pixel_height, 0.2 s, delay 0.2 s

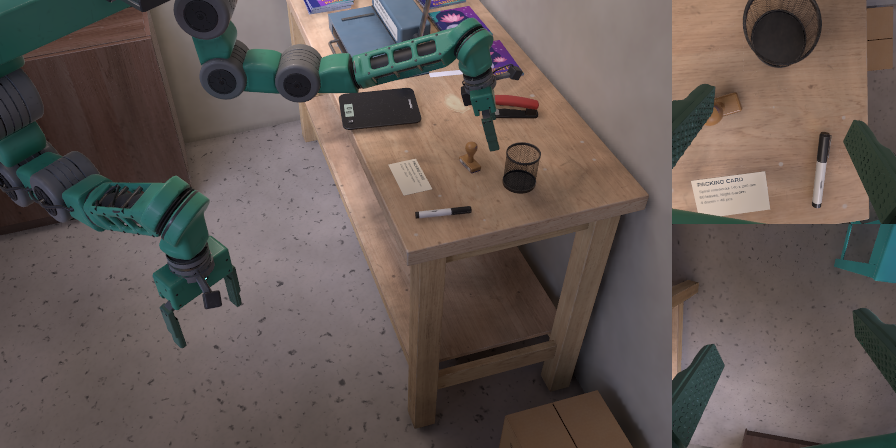R -266 924 733, 0 100 0, -71 0 -70, 104. L 302 1044 1352, 28 96 -2, -9 0 -100, 104. Base. Camera 1221, -4 70 71, 100 6 0

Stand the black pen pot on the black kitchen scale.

R206317298500500500500 L500134152500497499500 B500500500
